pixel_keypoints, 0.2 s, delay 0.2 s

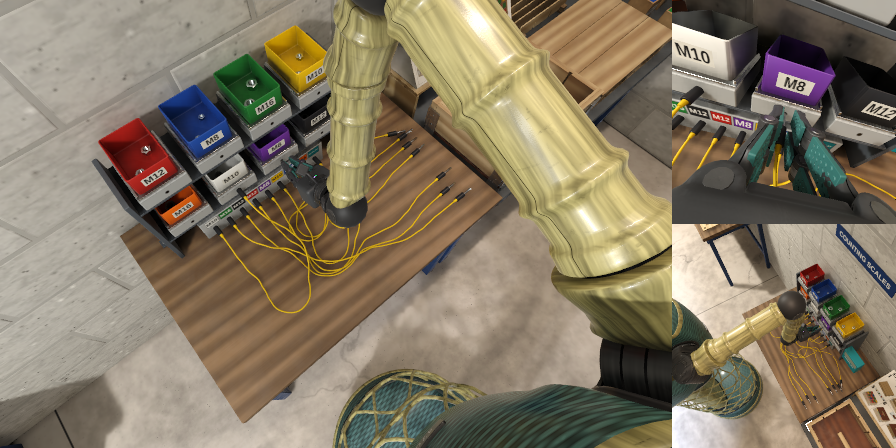R -108 -138 977, -57 -45 69, 77 -59 25, 12. Camera 984, -2 -40 -92

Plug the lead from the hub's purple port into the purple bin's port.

R476433510447410510453403507
